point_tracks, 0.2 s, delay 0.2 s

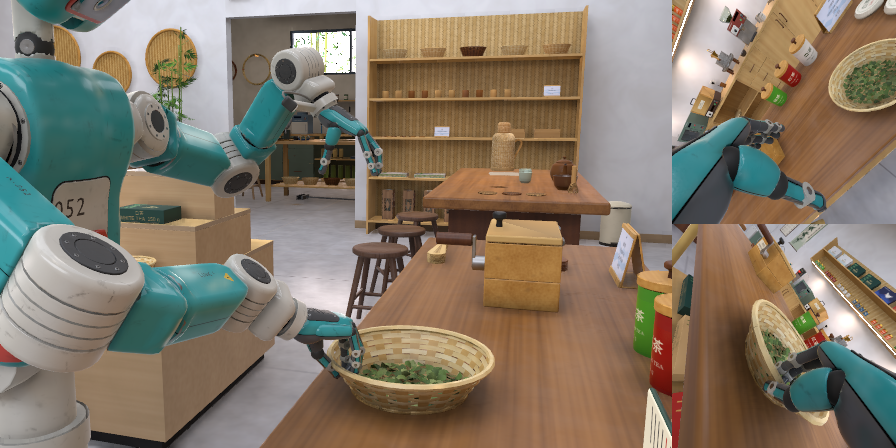R 8 162 712, 31 90 32, 83 -42 37, 1, tips 12 23 82, 15 36 83, 3 33 81, -8 33 81, -19 33 73. L 18 -78 896, 0 99 16, -96 -5 28, 63, tips 10 8 81, 14 -69 82, 3 -70 83, -8 -70 80, -19 -69 68. Camera 1111, 0 -99 -16
0: (307.6, 273.9, 0.674)
1: (333.8, 371.1, 0.708)
2: (349.5, 361.7, 0.716)
3: (0.012, 0.023, 0.082)
4: (0.015, 0.036, 0.083)
5: (0.003, 0.033, 0.081)
6: (-0.008, 0.033, 0.081)
7: (-0.019, 0.033, 0.073)
10: (348.1, 82.2, 0.876)
11: (319.7, 167.8, 0.907)
12: (376.2, 169.3, 0.884)
13: (0.010, 0.008, 0.081)
14: (0.014, -0.069, 0.082)
15: (0.003, -0.070, 0.083)
16: (-0.008, -0.070, 0.080)
17: (-0.019, -0.069, 0.068)

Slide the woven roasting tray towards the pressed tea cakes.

0: (299.5, 282.0, 0.641)
1: (327.6, 383.3, 0.676)
2: (343.0, 374.0, 0.683)
3: (0.012, 0.049, 0.068)
4: (0.013, 0.021, 0.076)
5: (0.003, 0.030, 0.079)
6: (-0.008, 0.029, 0.079)
7: (-0.018, 0.031, 0.072)
10: (348.0, 82.2, 0.876)
11: (319.7, 167.8, 0.908)
12: (376.2, 169.2, 0.884)
